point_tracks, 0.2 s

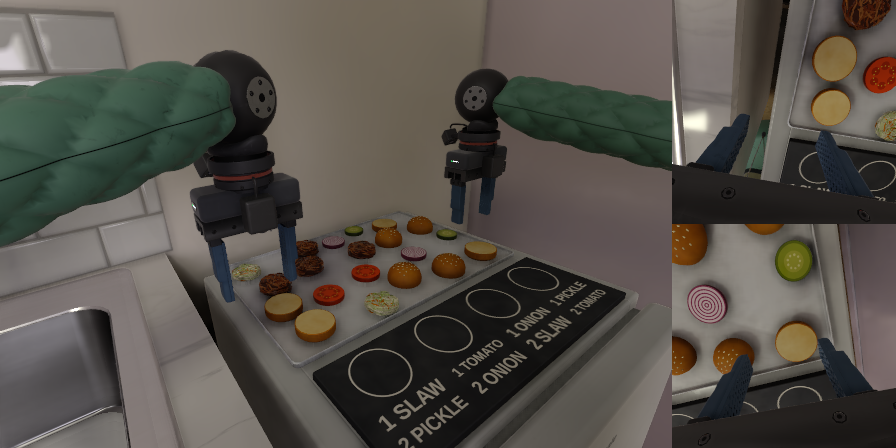R 259 -23 679, 5 93 37, 85 -24 47, 67. L -93 67 433, 6 93 36, 85 -24 47, 69. Base. Camera 337, -5 -93 -37
0: (476.4, 148.1, 0.634)
1: (454.7, 216.4, 0.658)
2: (485.4, 206.3, 0.699)
10: (244.1, 182.8, 0.390)
11: (291.7, 267.6, 0.454)
12: (222.5, 290.1, 0.412)
base: (0.000, 0.000, 0.000)

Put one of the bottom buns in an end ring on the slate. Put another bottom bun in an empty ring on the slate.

0: (484.8, 160.4, 0.637)
1: (463.3, 228.1, 0.660)
2: (492.6, 217.2, 0.702)
10: (284.6, 200.5, 0.425)
11: (322.6, 276.3, 0.491)
12: (262.4, 298.2, 0.448)
